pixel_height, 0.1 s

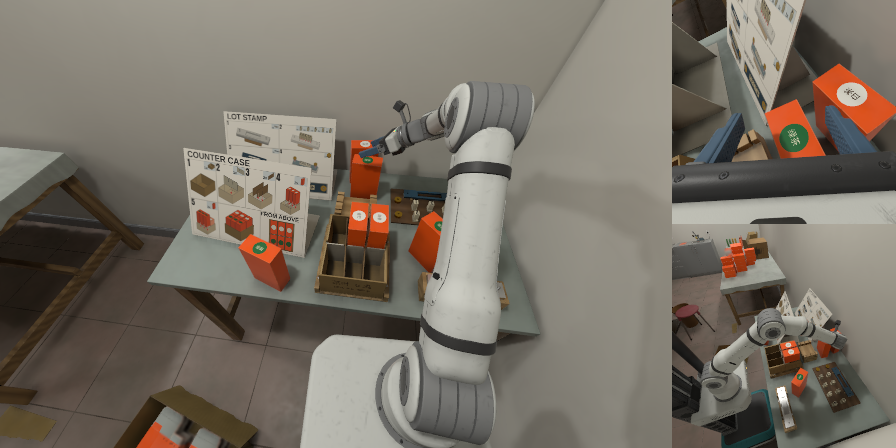R 113 524 743, -74 58 34, 50 14 86, 85. Base. Camera 750, 0 78 62, 100 0 0

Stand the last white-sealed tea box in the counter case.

R371143225504485494500 B500500500
